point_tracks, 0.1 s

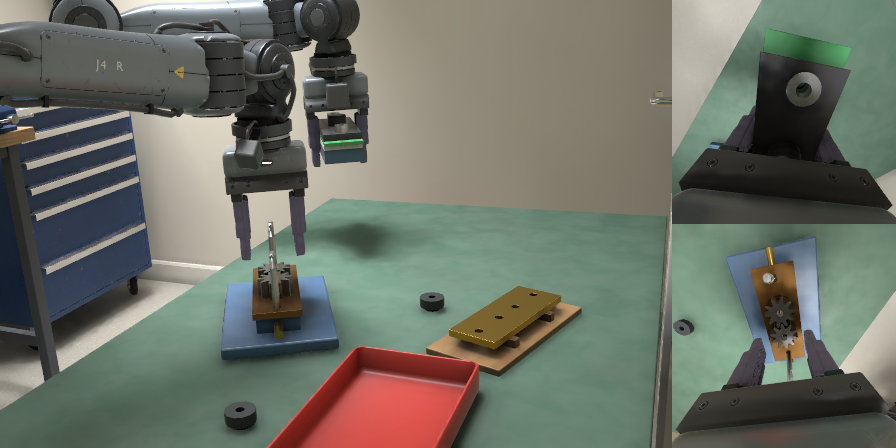R -77 26 913, 6 95 29, -99 9 -8, 54. L 5 -105 1158, 7 95 30, 99 -9 8, 60. Base. Camera 1237, -6 -95 -29
0: (262.9, 147.0, 0.878)
1: (302.0, 241.5, 0.916)
2: (241.2, 247.0, 0.910)
10: (333.1, 75.9, 1.123)
11: (364.1, 152.5, 1.161)
12: (312.3, 157.0, 1.155)
base: (0.000, 0.000, 0.000)

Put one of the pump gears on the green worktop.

0: (264.5, 170.0, 0.885)
1: (303.4, 262.7, 0.924)
2: (243.1, 268.4, 0.918)
10: (333.1, 74.7, 1.122)
11: (360.9, 151.7, 1.160)
12: (315.5, 155.5, 1.154)
